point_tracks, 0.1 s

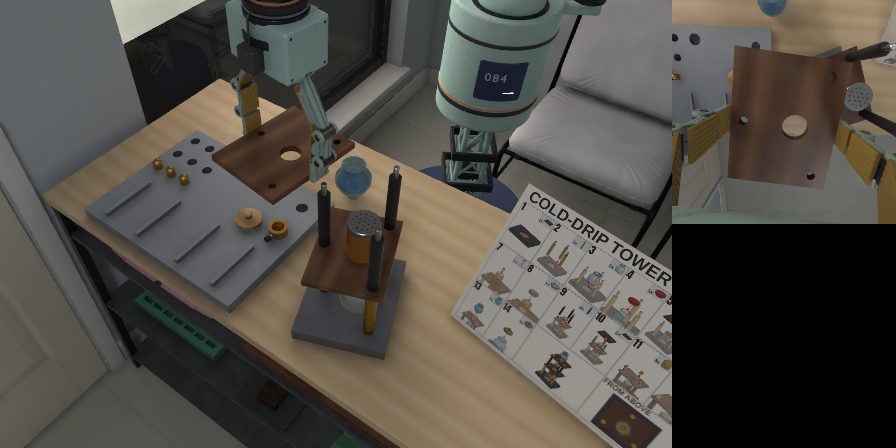R -84 -122 924, -2 67 74, 73 52 -45, 143. Base. Camera 1774, 1 -67 -74
0: (279.8, 84.6, 0.834)
1: (249.9, 125.3, 0.960)
2: (319.6, 171.7, 0.887)
base: (0.000, 0.000, 0.000)

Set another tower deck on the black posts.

0: (317.6, 96.4, 0.814)
1: (278.0, 143.9, 0.928)
2: (360.6, 176.5, 0.879)
